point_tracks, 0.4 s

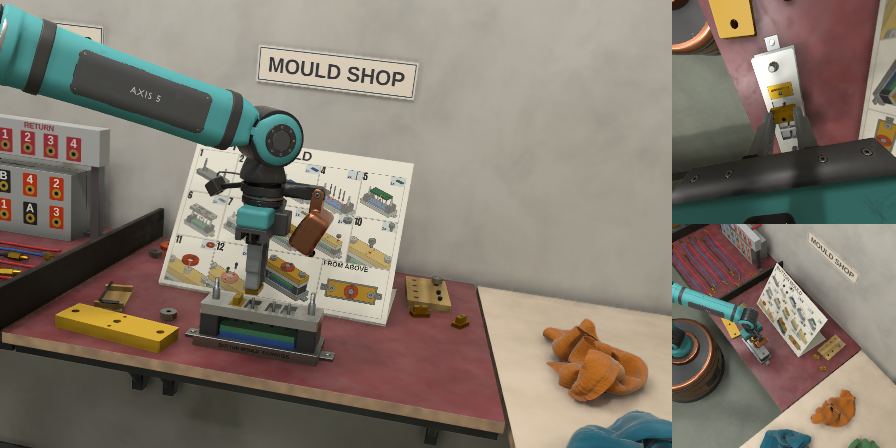R -126 85 956, -12 96 24, 14 -22 96, 26. Base. Camera 444, 11 -96 -24
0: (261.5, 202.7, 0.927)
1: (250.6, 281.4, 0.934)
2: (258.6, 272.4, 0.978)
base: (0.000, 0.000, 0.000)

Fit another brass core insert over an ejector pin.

0: (261.3, 206.0, 0.929)
1: (252.7, 281.8, 0.948)
2: (256.2, 277.9, 0.968)
